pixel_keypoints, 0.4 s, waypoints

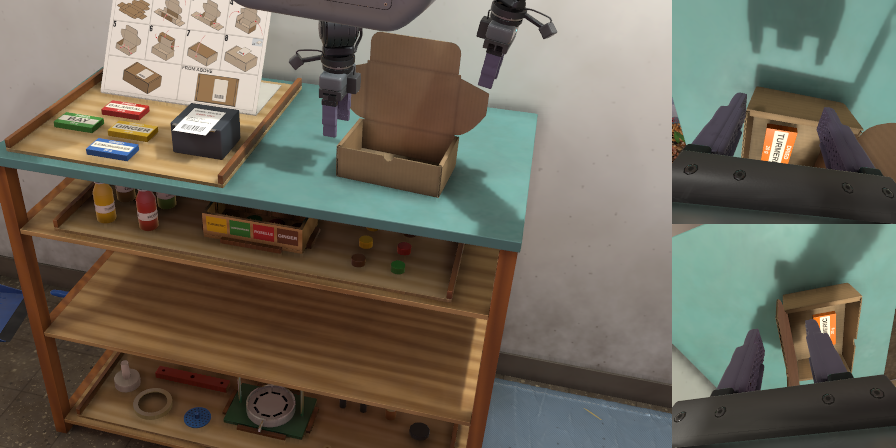R 313 -302 1625, -16 80 58, -36 51 -79, 44. L 1 -217 1694, -2 83 55, 33 -52 79, 74. Base. Camera 860, 2 -83 -55

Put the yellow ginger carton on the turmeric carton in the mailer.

R667197500654271500648288500 L432260519442324518425350518 B500500500
